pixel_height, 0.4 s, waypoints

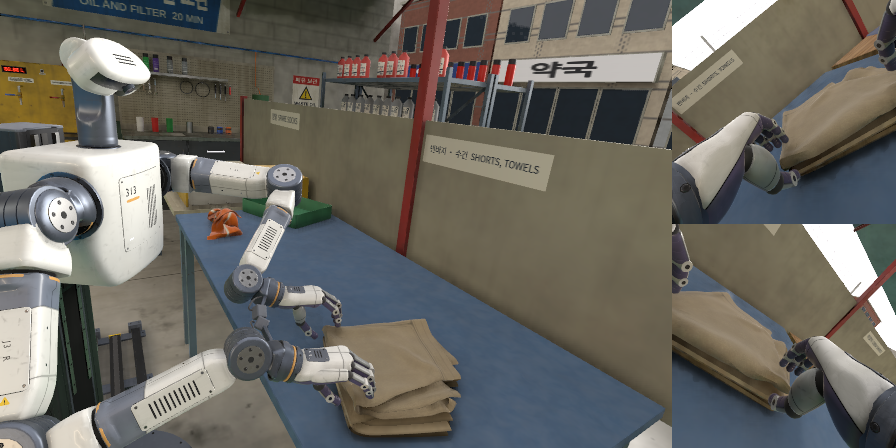R 68 513 591, 49 86 13, 84 -51 21, 45, tips 15 17 124, 21 77 125, 4 76 125, -12 77 122, -28 79 109. L 15 511 794, 50 86 12, -84 51 -20, 45, tips 15 -17 124, 21 -76 125, 4 -77 125, -13 -77 121, -28 -79 109. Base. Camera 580, 2 30 95, 100 -8 0

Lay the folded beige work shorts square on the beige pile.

R336388076495500522501t500499501i500500500m500500500r500500500l500500500 L314324078495500521501t500501500i500500500m500500500r500500500l500500500 B500500500
